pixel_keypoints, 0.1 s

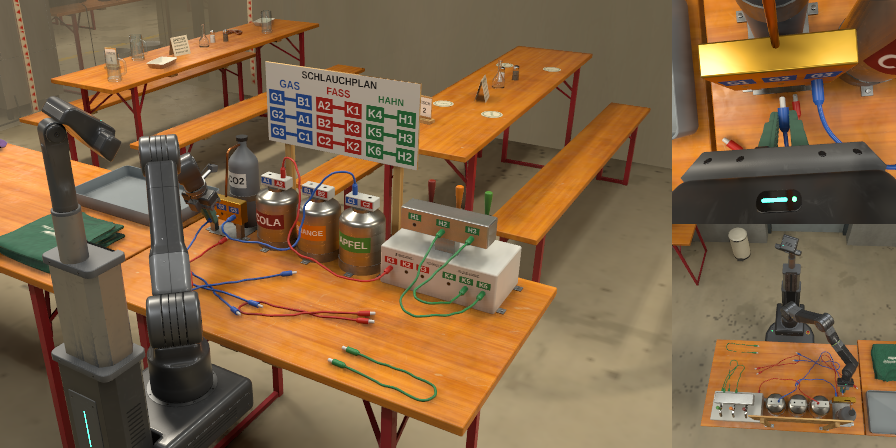R -398 -19 2378, 23 66 71, 85 22 -48, 14. Base. Camera 1099, -1 -90 -43

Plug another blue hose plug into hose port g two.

R364449504376487502380488505 B500500500
